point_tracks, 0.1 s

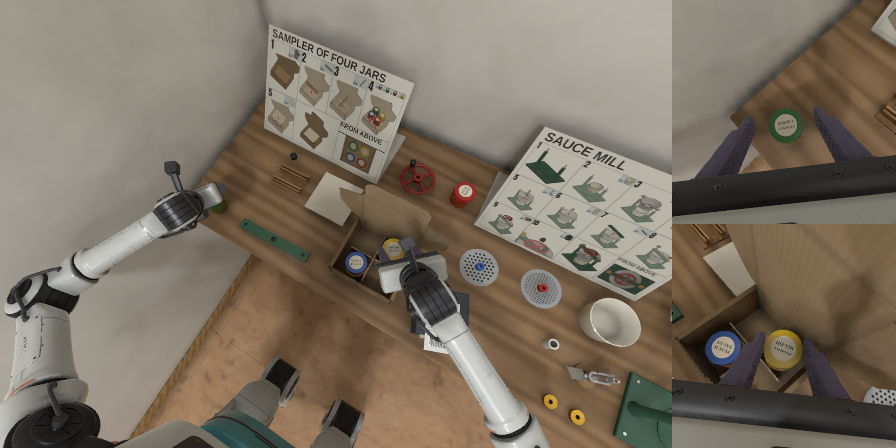R 142 59 755, -7 -26 96, 98 -21 1, 55. L -359 -82 852, -18 -22 96, 91 -40 8, 86. Base. Camera 1624, -6 -33 -94
0: (407.2, 266.5, 0.639)
1: (377.9, 250.2, 0.754)
2: (407.7, 243.7, 0.755)
10: (193.9, 200.0, 0.737)
11: (223.2, 186.0, 0.856)
12: (186.9, 200.9, 0.847)
base: (0.000, 0.000, 0.000)

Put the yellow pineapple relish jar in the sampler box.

0: (405.6, 268.5, 0.659)
1: (379.2, 251.9, 0.774)
2: (404.4, 246.3, 0.775)
10: (196.7, 202.0, 0.752)
11: (225.3, 188.0, 0.871)
12: (189.7, 202.6, 0.863)
